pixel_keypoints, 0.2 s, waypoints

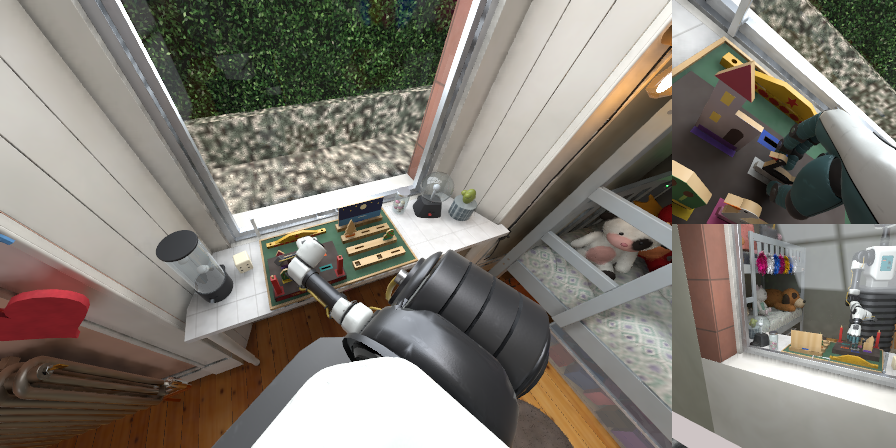R -120 133 891, 1 62 78, -33 -73 59, 19, tips 15 30 124, 23 64 125, 6 64 125, -10 42 59, -22 40 53. Base. Head -47 49. Camera 1548, 0 -65 -76

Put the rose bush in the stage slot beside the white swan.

R465522498470555494468540502t500499500i500501500m500501500r500499505l501499504 B500501500 E500500
